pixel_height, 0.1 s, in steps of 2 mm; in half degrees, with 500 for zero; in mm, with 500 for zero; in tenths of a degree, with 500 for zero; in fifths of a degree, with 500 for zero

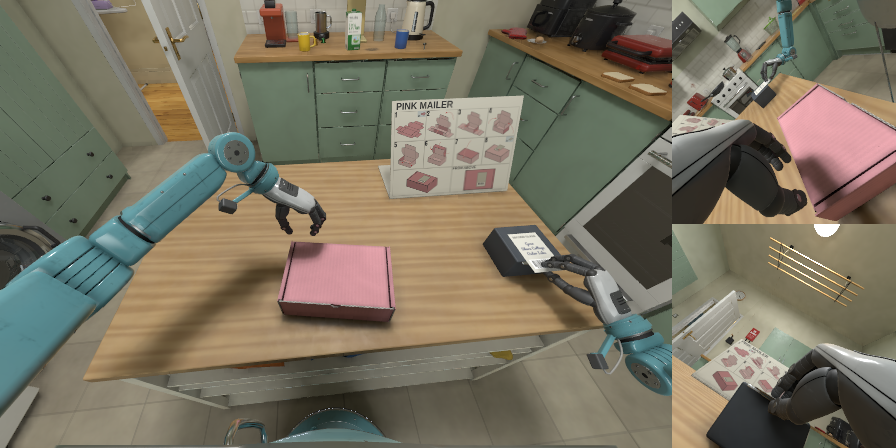R 495 497 300, -34 48 81, -4 -87 50, 2, tips 15 38 125, 21 55 125, 4 56 126. L -81 439 369, 0 100 0, -100 0 -2, 39, tips 15 -19 125, 21 -74 125, 4 -74 125. Base. Head 0 49. Camera 1376, 0 75 66, 100 0 0

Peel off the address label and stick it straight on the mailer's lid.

R548268439500500500498t500506498i500497500m500497498 L300228469500500500499t500500500i500500500 B500500500
